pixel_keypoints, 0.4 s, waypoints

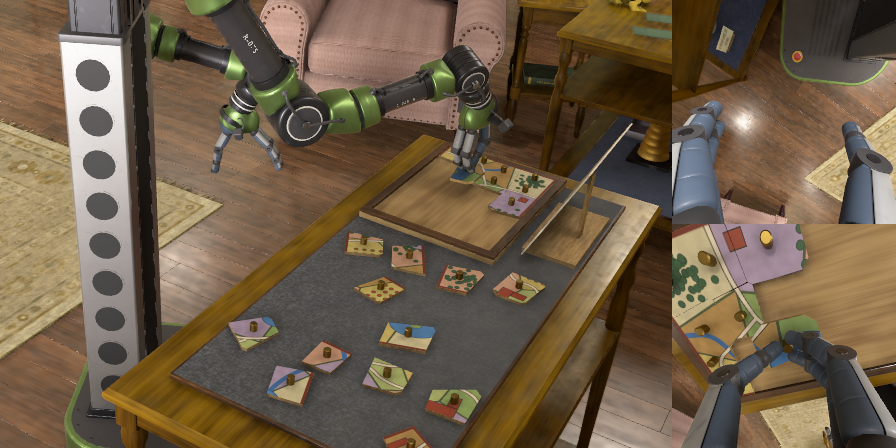R 279 -127 2065, -7 86 51, -67 34 -66, 3, tips 0 -10 145, 12 9 147, -12 11 146. L -205 -137 2288, 10 85 51, -99 7 9, 126, tips 0 75 145, 12 -74 147, -12 -74 147. Base. Camera 1826, 6 -85 -52

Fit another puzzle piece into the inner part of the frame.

R638326530632401528628404530t500502499i500498499m500499500 L403340500 B500500500
